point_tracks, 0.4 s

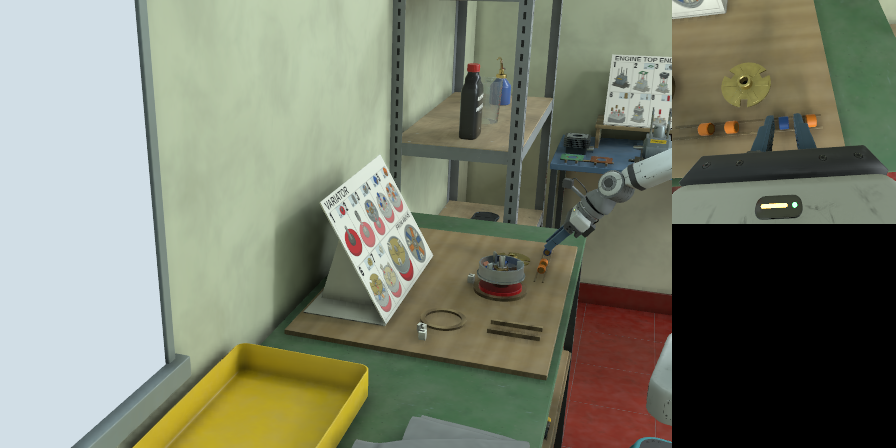R 564 50 2077, -60 64 48, 36 -32 88, 27. Base. Camera 799, 0 -94 -34
0: (584.3, 212.5, 2.020)
1: (548.9, 245.2, 2.057)
2: (551.0, 239.1, 2.098)
base: (0.000, 0.000, 0.000)

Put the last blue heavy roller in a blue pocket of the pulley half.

0: (583.1, 214.6, 2.022)
1: (547.9, 247.3, 2.059)
2: (550.0, 241.1, 2.100)
